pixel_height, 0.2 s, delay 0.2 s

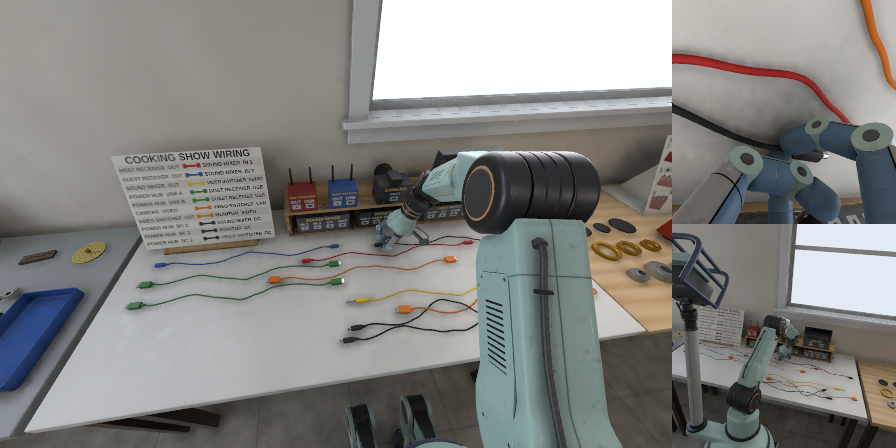R 163 596 490, -38 92 -7, -90 -39 -17, 14, tips 0 27 99, 8 1 131, -9 1 131. Base. Head -8 45. Camera 596, 0 71 71, 100 0 0

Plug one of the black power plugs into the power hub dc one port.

R383242015499515496486t500501501i490498494m509500495 B500500500 E500500
